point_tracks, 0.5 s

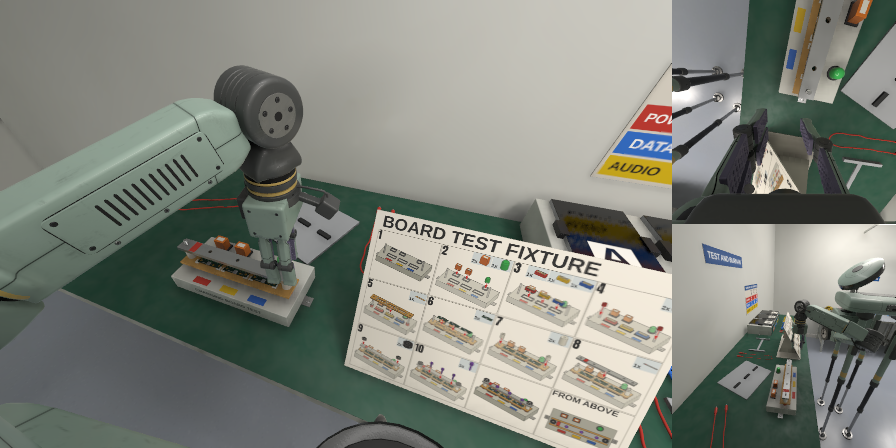R -82 63 439, -1 75 66, 15 -66 74, 42. Base. Head 23 41. Camera 534, 0 -75 -66
0: (275.1, 203.1, 0.359)
1: (279.6, 276.4, 0.416)
2: (290.6, 247.6, 0.461)
base: (0.000, 0.000, 0.000)
head: (0.400, 0.720)

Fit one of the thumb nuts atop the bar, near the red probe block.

0: (274.9, 203.2, 0.358)
1: (279.5, 276.5, 0.415)
2: (290.5, 247.6, 0.461)
base: (-0.067, -0.076, -0.285)
